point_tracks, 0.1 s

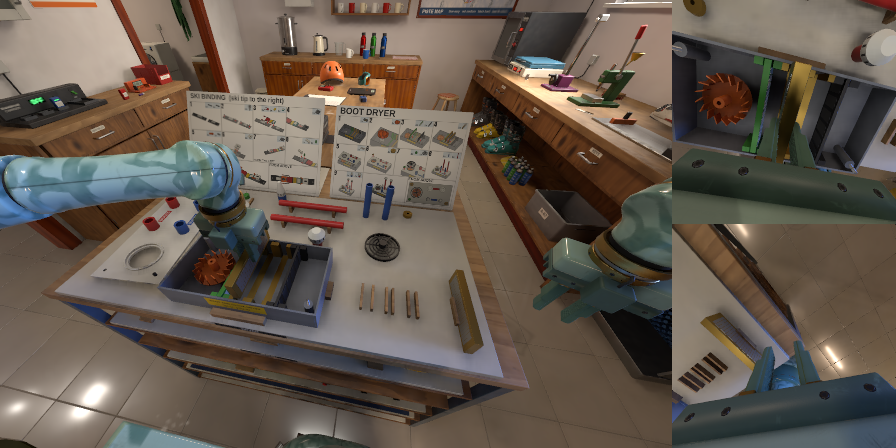R 359 138 368, 0 72 70, 82 40 -41, 28. L -185 64 474, 1 68 74, 98 12 -12, 15. Base. Camera 494, 0 -72 -70
0: (617.7, 263.7, 0.285)
1: (536.3, 299.1, 0.378)
2: (571.9, 315.1, 0.358)
10: (227.2, 213.1, 0.385)
11: (255.5, 254.6, 0.472)
12: (239.9, 252.2, 0.476)
base: (0.000, 0.000, 0.000)

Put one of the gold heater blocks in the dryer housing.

0: (617.6, 263.7, 0.285)
1: (536.3, 299.0, 0.378)
2: (571.8, 315.0, 0.359)
10: (227.6, 215.1, 0.387)
11: (252.4, 255.6, 0.474)
12: (243.6, 254.3, 0.476)
